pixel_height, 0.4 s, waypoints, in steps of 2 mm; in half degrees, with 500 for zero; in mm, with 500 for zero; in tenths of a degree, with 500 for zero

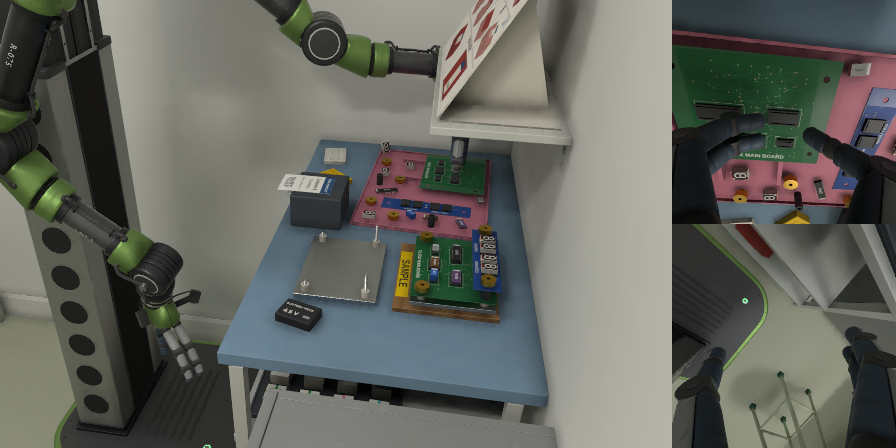R -307 901 973, 23 96 -17, 60 -28 -75, 126, tips 0 -75 146, 12 74 147, -12 74 147. L 298 656 1375, 0 100 -1, -23 -1 -97, 36, tips 0 27 130, 12 -26 130, -12 -26 130. Base. Camera 1503, 1 51 86, 100 -2 0

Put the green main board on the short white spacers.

R177359301500500500500i500500500m500500500 L454179409501499500499t500500500i500501500m500500500
